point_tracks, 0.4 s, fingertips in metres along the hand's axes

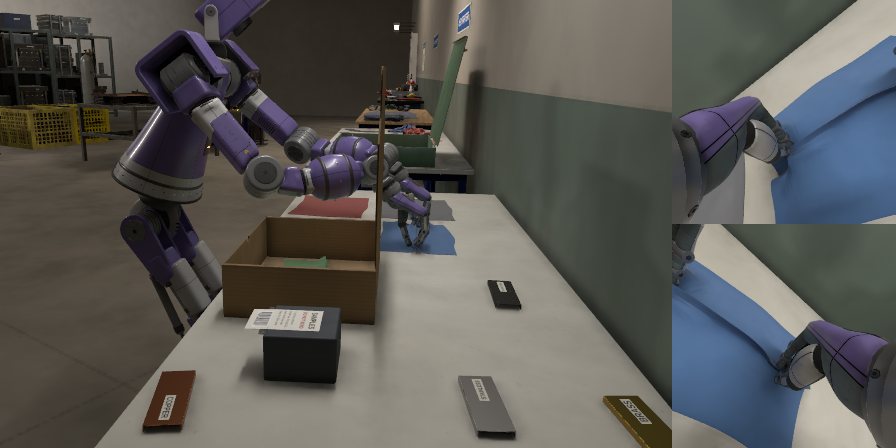R 208 47 1557, 3 99 17, 99 -1 -10, 3, tips 14 36 125, 21 57 125, 4 52 126, -13 50 122. L 245 -4 1751, -1 97 25, -100 -3 9, 0, tips 13 -45 123, 22 -51 126, 4 -49 127, -12 -47 122. Base. Camera 1251, 1 -97 -25
0: (411.9, 196.1, 1.537)
1: (407.9, 240.5, 1.559)
2: (416.5, 240.4, 1.556)
3 thumb: (0.014, 0.036, 0.125)
4 index: (0.021, 0.057, 0.125)
5 middle: (0.004, 0.052, 0.126)
6 ring: (-0.013, 0.050, 0.122)
10: (417.8, 182.5, 1.721)
11: (412.6, 221.4, 1.752)
12: (419.3, 221.7, 1.750)
13 thumb: (0.013, -0.045, 0.123)
14 index: (0.022, -0.051, 0.126)
15 middle: (0.004, -0.049, 0.127)
16 ring: (-0.012, -0.047, 0.122)
base: (0.000, 0.000, 0.000)

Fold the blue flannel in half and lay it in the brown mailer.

0: (412.0, 197.5, 1.537)
1: (408.5, 241.9, 1.558)
2: (416.0, 241.8, 1.556)
3 thumb: (0.015, 0.041, 0.125)
4 index: (0.021, 0.049, 0.125)
5 middle: (0.004, 0.047, 0.126)
6 ring: (-0.013, 0.047, 0.122)
10: (417.7, 183.4, 1.723)
11: (412.5, 222.3, 1.754)
12: (419.2, 222.5, 1.752)
13 thumb: (0.021, -0.079, 0.102)
14 index: (0.018, -0.026, 0.112)
15 middle: (0.005, -0.035, 0.118)
